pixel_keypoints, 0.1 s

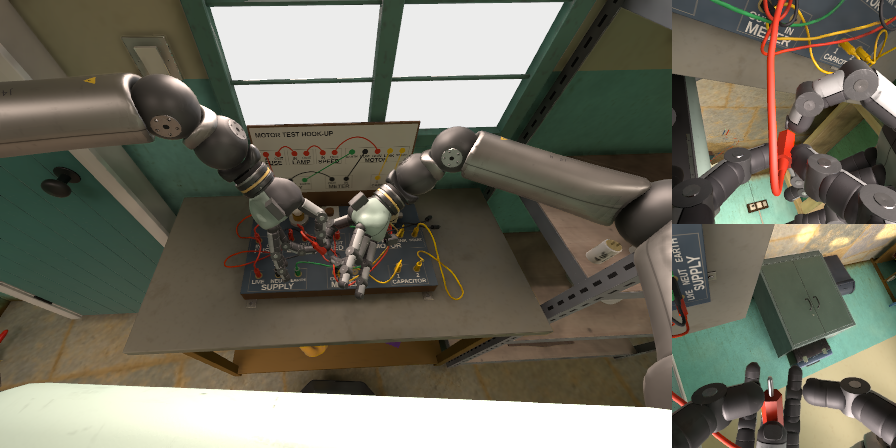R -18 63 518, -73 67 7, 39 50 -77, 23, tips 0 -21 129, 23 101 131, 0 19 131, -23 99 133. L -41 38 505, 56 68 48, 79 -61 -6, 5, tips 0 12 144, 23 -78 145, 0 -11 146, -23 -78 145. Base. Head 2 53. Camera 665, 0 -60 -80

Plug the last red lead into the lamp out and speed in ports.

R548478518501530533511551528t500500500i500502498m500500500r500503497 L439437527481504533473512530t500473485i500500500m500539473r500499499 B500500500
